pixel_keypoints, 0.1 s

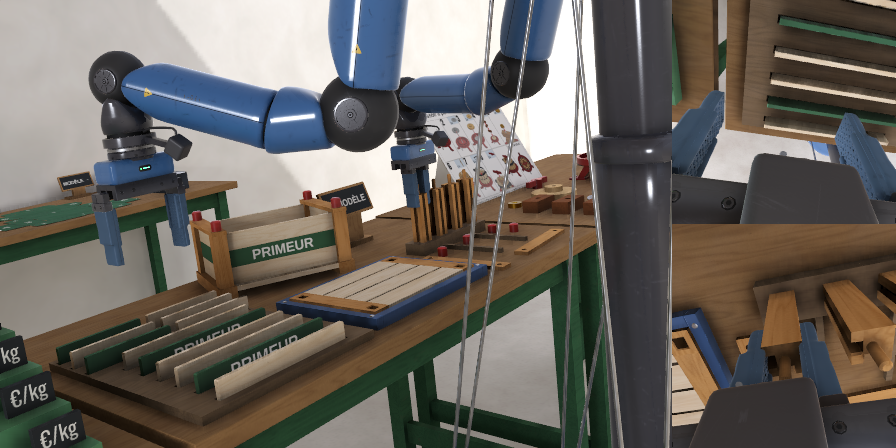R 176 -51 1617, 13 97 19, 68 -23 70, 27. L -254 30 1027, 13 97 19, 68 -22 70, 94. Base. Camera 383, -13 -97 -19

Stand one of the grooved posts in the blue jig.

R574378500577462505583460494 B500500500
